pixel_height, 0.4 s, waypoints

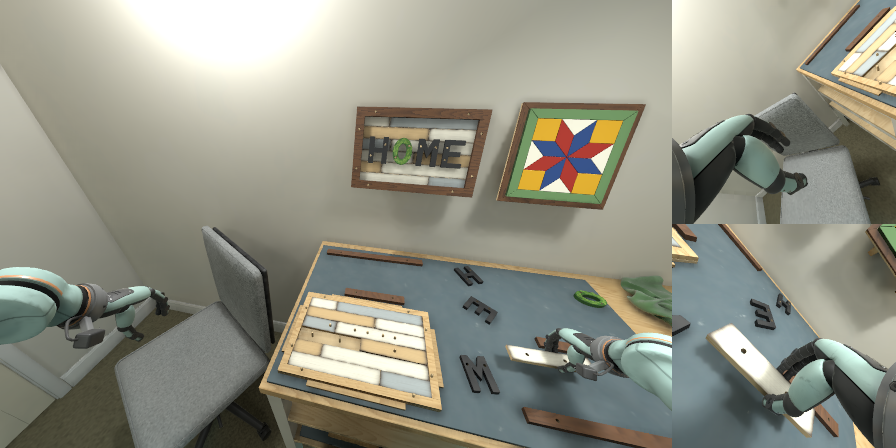R 510 547 279, 1 100 2, 18 -2 98, 30, tips 13 16 104, 18 58 105, 3 58 105. L -370 412 277, -1 100 0, -17 0 -98, 41, tips 13 -12 105, 18 -66 105, 3 -66 106. Base. Head 0 27. Camera 620, 0 54 84, 100 0 0

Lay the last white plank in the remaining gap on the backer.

R489348074500500499485t501514497i500492498m500496499 L150322208500500500501i500500500 B500500500 E500500
